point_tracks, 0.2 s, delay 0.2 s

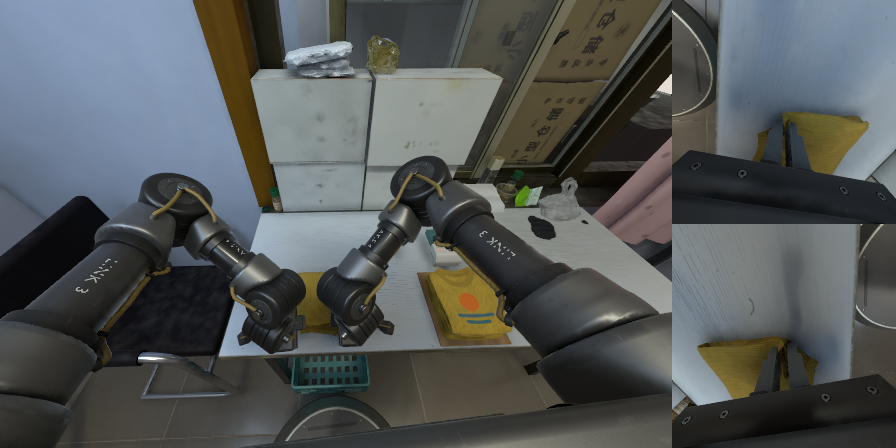R 19 268 624, -12 41 90, 2 91 -41, 11. L -113 273 621, 7 37 92, -9 -92 38, 6. Base. Camera 651, 0 -70 -71
0: (349.8, 318.3, 0.515)
1: (341.7, 313.3, 0.630)
2: (342.1, 325.5, 0.618)
10: (281.6, 323.3, 0.510)
11: (294.2, 316.5, 0.626)
12: (294.4, 326.8, 0.616)
base: (0.000, 0.000, 0.000)

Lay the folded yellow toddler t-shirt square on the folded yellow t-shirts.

0: (349.6, 314.1, 0.519)
1: (341.5, 311.3, 0.634)
2: (342.6, 332.1, 0.607)
10: (281.8, 323.2, 0.512)
11: (294.3, 316.5, 0.628)
12: (294.5, 326.9, 0.617)
